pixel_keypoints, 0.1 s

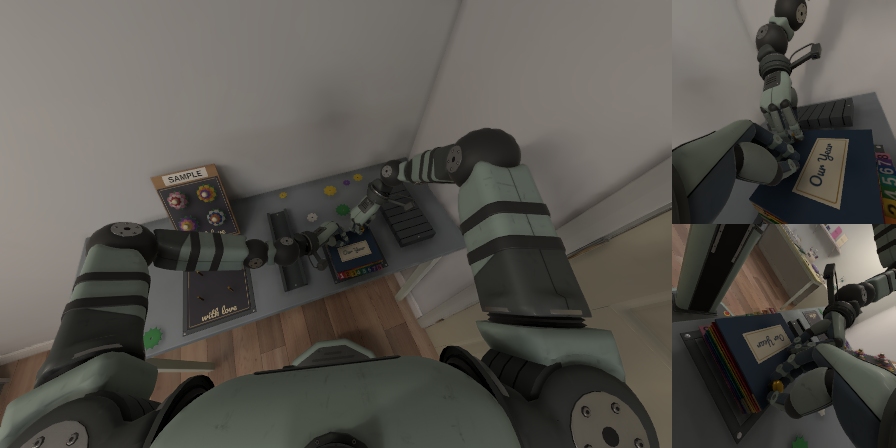R 80 16 729, 0 54 84, -83 47 -30, 9, tips 10 26 104, 20 47 105, 4 49 105, -8 34 50. L 24 51 704, 59 40 70, -36 91 -21, 0, tips 13 -35 104, 20 -41 105, 5 -41 105, -9 -35 50. Base. Head -6 57. Camera 685, 0 -54 -84

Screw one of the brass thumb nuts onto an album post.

R528470501527504497522507504t507523491i498489496m500488494r500501498 L482501505505531503508518506t500497500i500501500m500501500r500500499 B500500500
